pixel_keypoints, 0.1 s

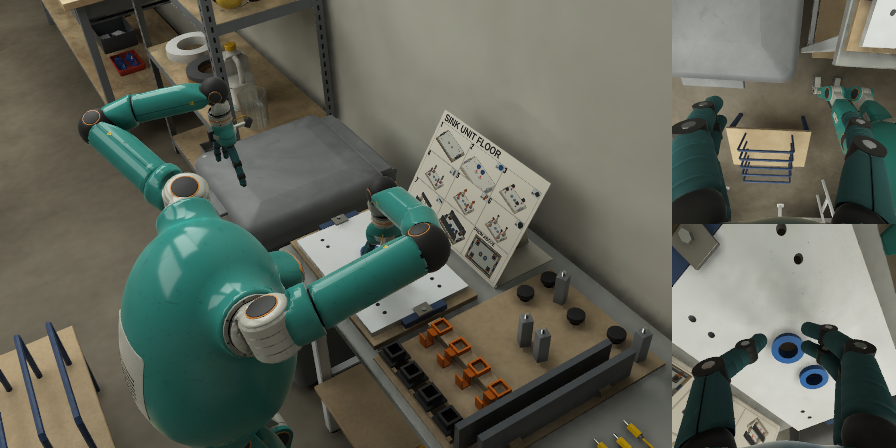R 126 106 1759, 8 76 64, -99 1 12, 38, tips 0 -28 146, 12 27 147, -12 27 147. L -282 -152 1919, 9 77 64, 48 52 -70, 126, tips 0 75 145, 12 -74 147, -12 -74 147. Base. Camera 2158, -9 -76 -64

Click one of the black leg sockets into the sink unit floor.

R549531472565584475537588471t500493500i500506500m500506500 L387359500406434500386397500 B500500500
